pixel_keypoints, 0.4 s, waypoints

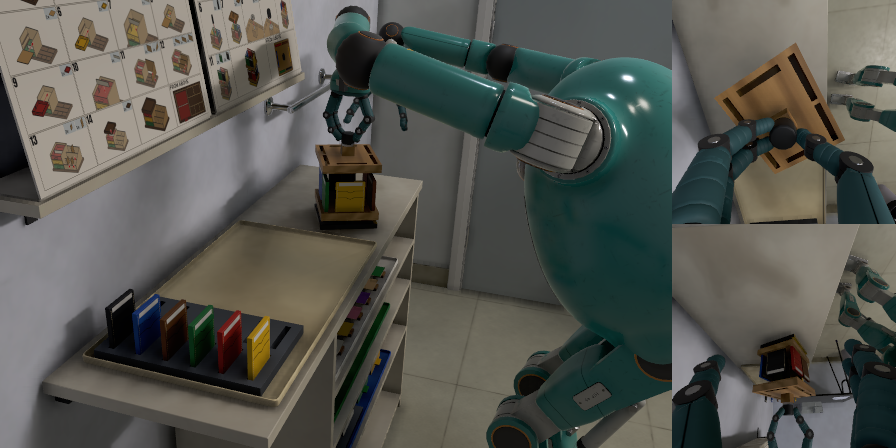R 102 -264 1709, -19 97 -17, 95 14 -27, 126, tips 0 -75 146, 12 74 147, -12 74 147. L 27 -199 1475, -3 91 40, 89 21 -40, 21, tips 0 20 146, 12 -19 147, -12 -18 146. Base. Camera 611, 3 -92 -40

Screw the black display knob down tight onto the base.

R547280500511341500566349500 L513283500514366498509362502t500499500i500501500m500501500 B500500500
